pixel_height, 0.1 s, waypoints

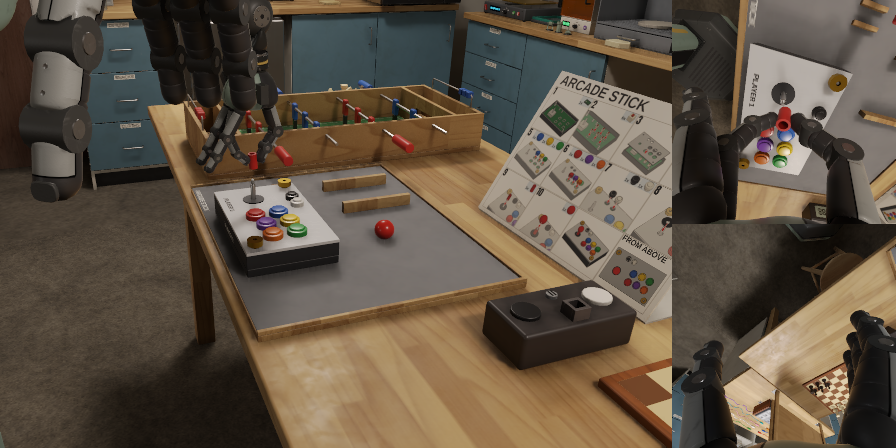R -94 89 310, 0 100 0, 23 0 97, 126, tips 0 -75 145, 23 74 147, 0 74 147, -23 74 147. L -136 366 1025, -1 100 -1, 85 1 53, 10, tips 0 14 145, 23 -84 143, 0 -13 146, -23 -88 141. Base. Camera 507, 1 44 90, 100 -2 0

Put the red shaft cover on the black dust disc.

R149113417 L249157135501500501490t500493497i500495496m500512496r500497499 B500500500
